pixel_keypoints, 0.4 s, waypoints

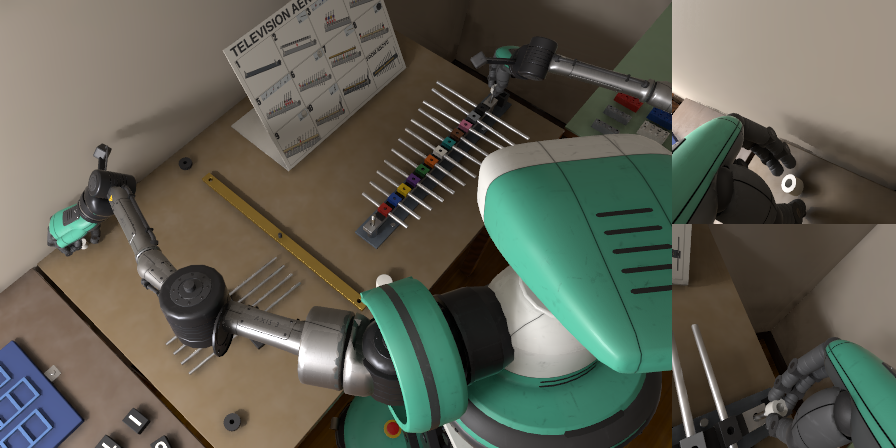R 358 -307 1240, 0 46 89, 2 -89 46, 8, tips 15 34 124, 23 57 126, 6 56 125, -10 43 56, -22 42 51. L -523 34 1142, -10 50 86, 96 -16 21, 30, tips 15 -24 125, 23 -69 125, 6 -70 125, -10 -40 66, -21 -39 59. Base. Camera 1835, 0 -48 -87

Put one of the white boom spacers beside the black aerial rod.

R672239505658302506656292503t502516494i498488495m500493497r500500500l501500500 L229478502260521502235527502t500500500r500500500l500500500 B500500500
